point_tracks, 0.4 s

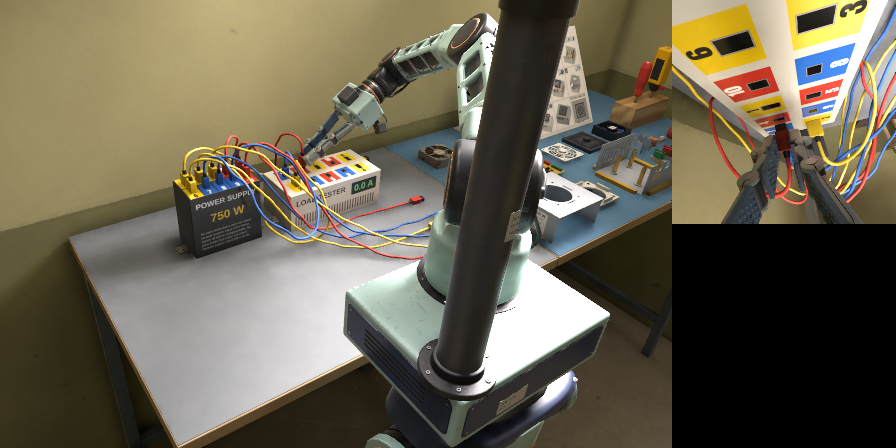R -59 -156 1287, -71 70 -8, 56 49 -67, 15. Base. Camera 717, 4 -83 -55
0: (346.5, 115.3, 1.296)
1: (304.0, 149.3, 1.299)
2: (312.5, 155.8, 1.275)
base: (0.000, 0.000, 0.000)

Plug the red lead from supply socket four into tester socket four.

0: (345.1, 119.6, 1.303)
1: (305.1, 155.2, 1.301)
2: (309.9, 158.9, 1.287)
